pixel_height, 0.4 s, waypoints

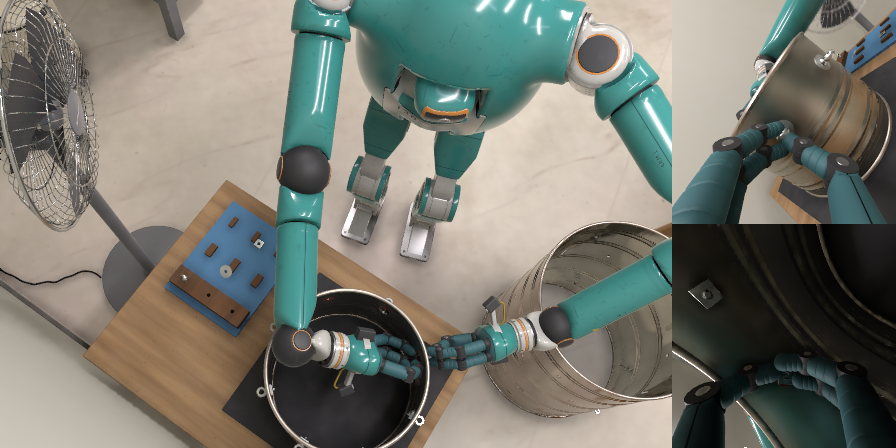R 189 1123 171, 91 40 -5, -29 74 61, 1, tips 0 -11 130, 12 -1 127, -12 15 132. L 218 1121 184, -98 1 -22, -11 86 50, 0, tips 0 6 144, 12 -7 147, -12 -1 143. Base. Camera 1253, 4 93 36, 100 -4 0

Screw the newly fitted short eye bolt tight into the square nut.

R416361130501500500499t500508494i500500500m500489494 L432354133444501487500t500480488i500524487m500511494 B500500500
